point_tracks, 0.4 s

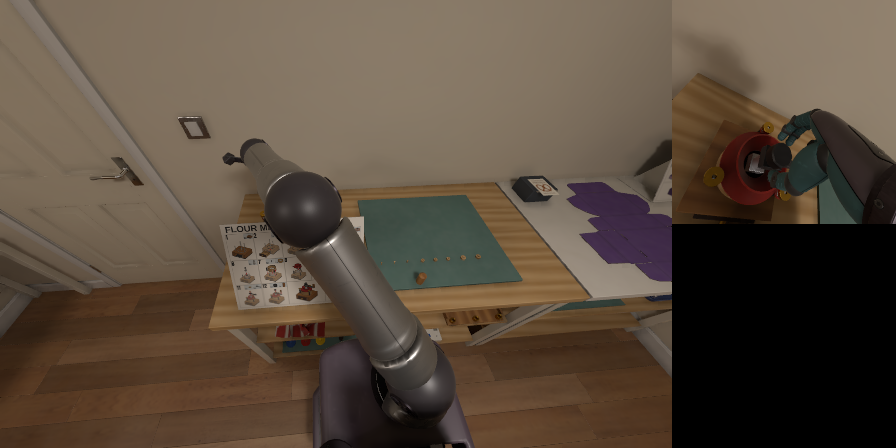R -201 -125 796, 0 66 75, 13 -75 65, 46, tips 15 16 124, 23 77 126, 6 77 125, -10 40 61, -21 40 55. Base. Camera 758, 0 -65 -76
0: (271.2, 158.2, 0.706)
1: (275.7, 194.0, 0.775)
2: (281.1, 182.1, 0.818)
3: (0.015, 0.016, 0.124)
4: (0.023, 0.077, 0.126)
5: (0.006, 0.077, 0.125)
6: (-0.010, 0.040, 0.061)
7: (-0.021, 0.040, 0.055)
base: (0.000, 0.000, 0.000)

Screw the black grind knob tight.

0: (271.2, 158.6, 0.705)
1: (284.1, 192.2, 0.781)
2: (272.9, 184.0, 0.810)
3: (0.015, 0.017, 0.124)
4: (0.024, 0.077, 0.125)
5: (0.006, 0.076, 0.125)
6: (-0.010, 0.041, 0.064)
7: (-0.021, 0.040, 0.058)
